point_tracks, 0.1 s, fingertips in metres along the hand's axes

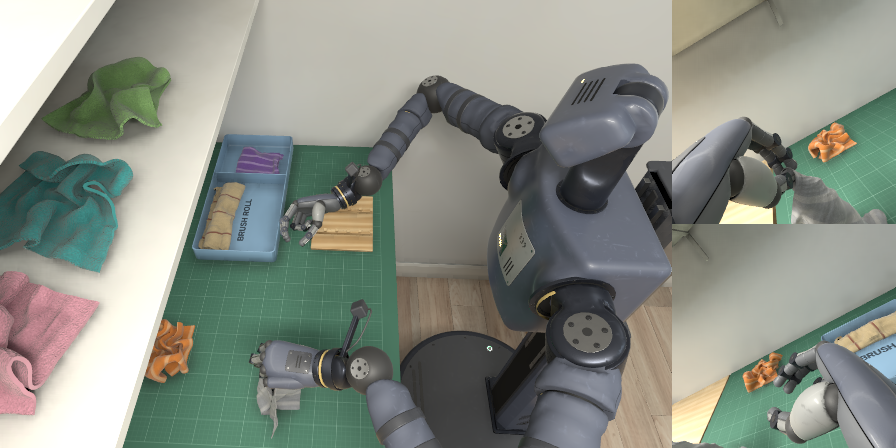R -94 32 1101, -36 89 -28, -92 -30 24, 23, tips 15 28 124, 23 66 125, 6 66 125, -10 40 66, -21 39 60. L -120 252 874, -41 37 83, 90 32 30, 0, tips 16 -44 122, 24 -55 124, 6 -54 124, -10 -43 56, -22 -42 51. Base. Camera 1840, 0 -63 -78
0: (313.8, 191.9, 1.135)
1: (302.9, 239.9, 1.096)
2: (285.9, 234.1, 1.106)
3 thumb: (0.015, 0.028, 0.124)
4 index: (0.023, 0.066, 0.125)
5 middle: (0.006, 0.066, 0.125)
6 ring: (-0.010, 0.040, 0.066)
7 little: (-0.021, 0.039, 0.060)
10: (291.6, 350.7, 0.774)
11: (274.7, 361.8, 0.877)
12: (264.5, 359.2, 0.871)
13 thumb: (0.016, -0.044, 0.122)
14 index: (0.024, -0.055, 0.124)
15 middle: (0.006, -0.054, 0.124)
16 ring: (-0.010, -0.043, 0.056)
17 little: (-0.022, -0.042, 0.051)
base: (0.000, 0.000, 0.000)

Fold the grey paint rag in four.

0: (313.9, 191.9, 1.135)
1: (303.0, 239.9, 1.095)
2: (286.0, 234.1, 1.106)
10: (299.8, 349.6, 0.786)
11: (283.0, 359.8, 0.890)
12: (273.2, 356.6, 0.885)
13 thumb: (0.016, -0.049, 0.120)
14 index: (0.023, -0.052, 0.123)
15 middle: (0.006, -0.051, 0.123)
16 ring: (-0.010, -0.042, 0.056)
17 little: (-0.022, -0.041, 0.051)
